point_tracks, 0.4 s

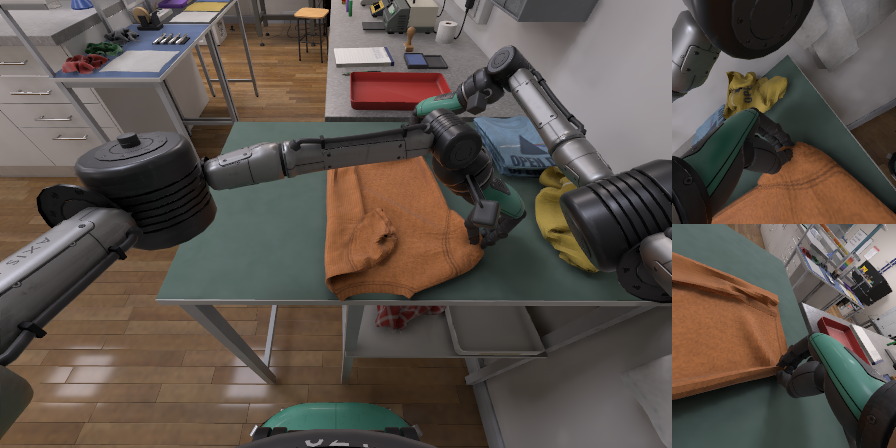R 204 -193 656, -5 61 79, -83 -47 31, 0, tips 16 45 122, 21 57 126, 4 56 124, -13 51 122, -28 54 110. L 247 26 469, 3 63 78, -100 4 1, 0, tips 15 -42 123, 23 -53 126, 4 -53 125, -13 -47 122, -27 -49 109. Base. Head 0 45. Camera 1314, 0 -63 -78
0: (436.1, 94.9, 0.561)
1: (422.8, 145.1, 0.653)
2: (415.2, 142.0, 0.659)
3: (0.016, 0.045, 0.122)
4: (0.021, 0.057, 0.126)
5: (0.004, 0.056, 0.124)
6: (-0.013, 0.051, 0.122)
7: (-0.028, 0.054, 0.110)
10: (510.1, 187.3, 0.375)
11: (471.8, 238.2, 0.469)
12: (483.4, 237.7, 0.469)
13: (0.015, -0.042, 0.123)
14: (0.023, -0.053, 0.126)
15: (0.004, -0.053, 0.125)
16: (-0.013, -0.047, 0.122)
17: (-0.027, -0.049, 0.109)
base: (0.000, 0.000, 0.000)
head: (0.000, 0.785)

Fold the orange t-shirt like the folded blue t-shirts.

0: (433.4, 92.0, 0.556)
1: (420.4, 143.0, 0.648)
2: (412.7, 139.8, 0.655)
3: (0.018, 0.059, 0.116)
4: (0.020, 0.044, 0.120)
5: (0.004, 0.053, 0.122)
6: (-0.013, 0.052, 0.122)
7: (-0.028, 0.053, 0.110)
10: (507.3, 176.2, 0.359)
11: (468.2, 231.2, 0.453)
12: (480.2, 230.7, 0.452)
13: (0.018, -0.060, 0.115)
14: (0.020, -0.040, 0.120)
15: (0.004, -0.048, 0.123)
head: (0.000, 0.784)
